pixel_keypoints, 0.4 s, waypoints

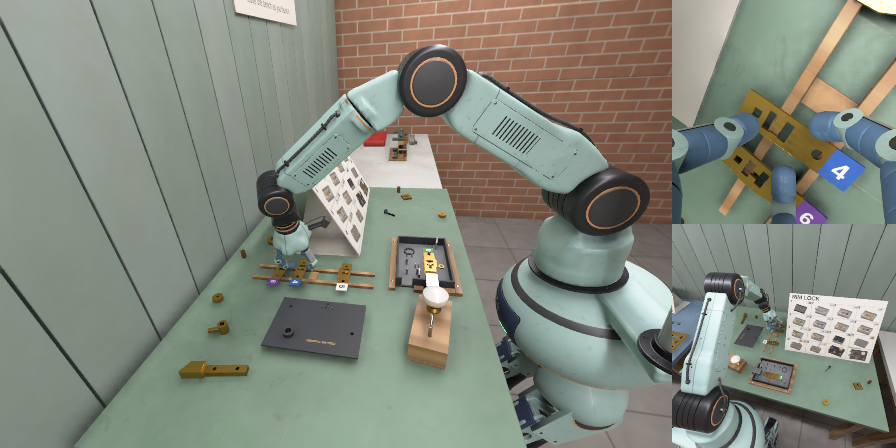R -93 99 807, 13 64 76, -17 77 -62, 39, tips 0 -27 146, 24 14 146, -24 14 147. Base. Camera 524, -6 -87 -49

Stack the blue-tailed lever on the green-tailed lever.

R452521519464549514460572520t500501501i499499501m502500500 B500500500
